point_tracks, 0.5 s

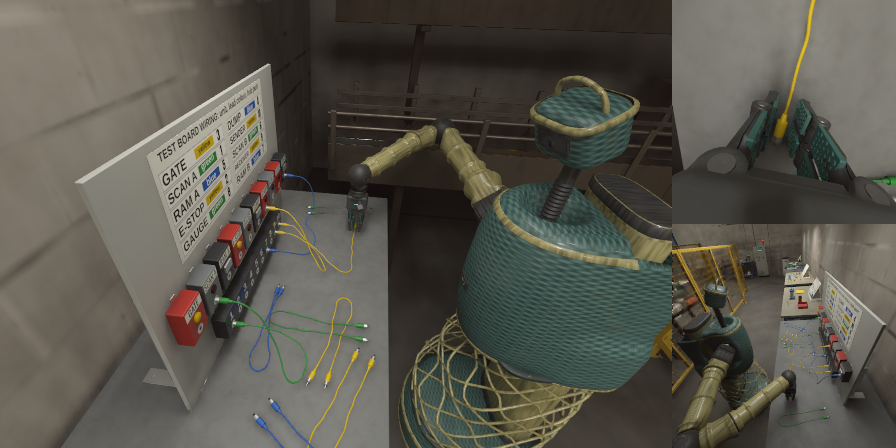R 83 4 1393, -3 84 55, -98 -14 16, 23. Base. Camera 831, 2 -81 -58
0: (356.4, 199.3, 1.327)
1: (359.5, 224.7, 1.389)
2: (349.5, 223.3, 1.396)
base: (0.000, 0.000, 0.000)

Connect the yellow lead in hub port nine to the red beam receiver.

0: (356.3, 199.7, 1.329)
1: (357.5, 224.8, 1.392)
2: (351.4, 223.9, 1.396)
